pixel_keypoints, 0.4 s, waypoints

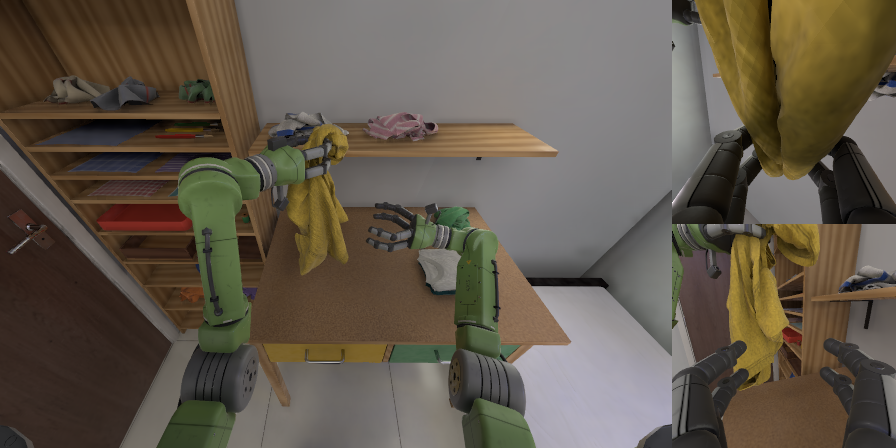R 107 -2 651, -96 -21 19, 28 -62 73, 86, tips 18 -49 147, 18 53 147, -18 51 147, -18 -51 147. L -34 -159 523, 59 -44 68, -81 -38 45, 2, tips 19 9 145, 18 -8 145, -18 -9 146, -18 9 147. Base. Head 0 40. Camera 1548, 0 -76 -65

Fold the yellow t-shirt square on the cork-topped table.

R572526462522513487534484459t500510500i500487500m500490500r500509500 L441412496481387494485390500t500476487i500534479m500535477r500465476 B500500500 E500501
